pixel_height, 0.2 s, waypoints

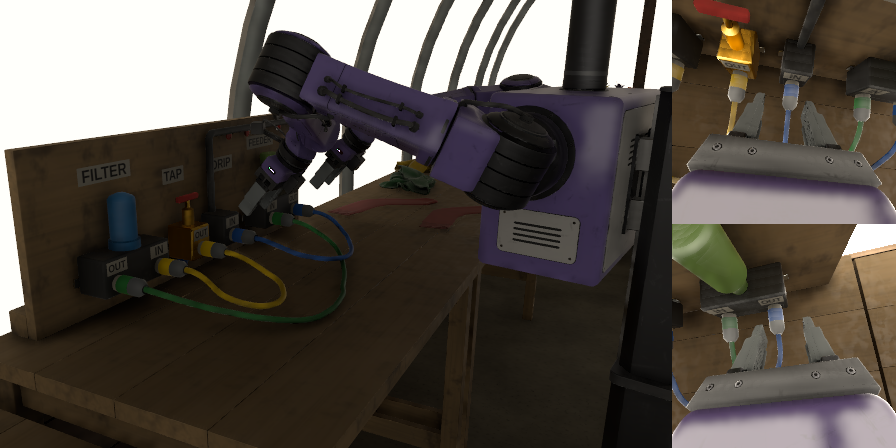R -30 284 1448, -58 76 28, 44 0 90, 52. L -158 282 1181, -58 76 29, 44 0 90, 52. Base. Camera 432, 0 26 96, 100 -1 0

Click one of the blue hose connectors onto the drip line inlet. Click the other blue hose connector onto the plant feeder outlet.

R344174157500500500500 L260206158499500500500 B500500500
